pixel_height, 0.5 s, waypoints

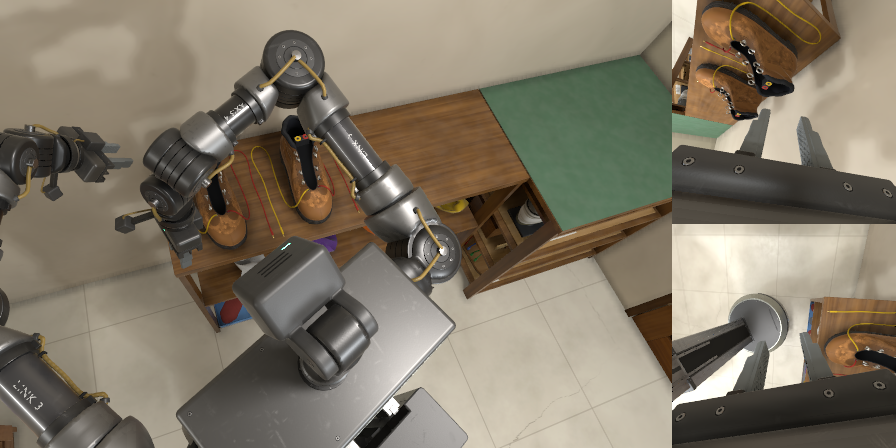R -226 863 328, -11 98 -19, -58 9 81, 39. L -379 843 538, 37 77 52, -71 -12 69, 34. Base. Camera 1196, 9 90 43, 99 -10 0

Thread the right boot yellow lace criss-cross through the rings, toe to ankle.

R176247266496571488482 L121143364501500501481 B500500500
